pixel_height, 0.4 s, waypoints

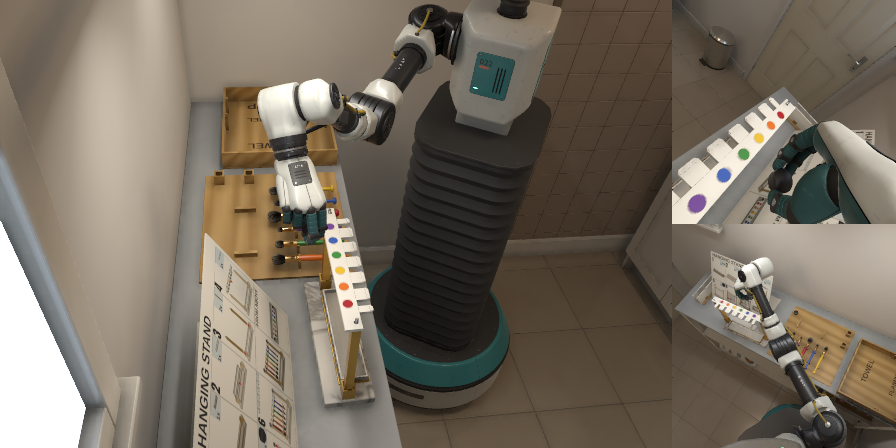R -8 722 765, 1 100 0, 37 0 -93, 20, tips 14 29 124, 24 64 125, 6 65 125, -10 43 56, -22 42 51. Base. Camera 1016, 4 68 73, 100 -6 0

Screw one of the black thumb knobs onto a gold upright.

R308228295500500500485t501512497i499493498m500496498r499499501l501499501 B566511567
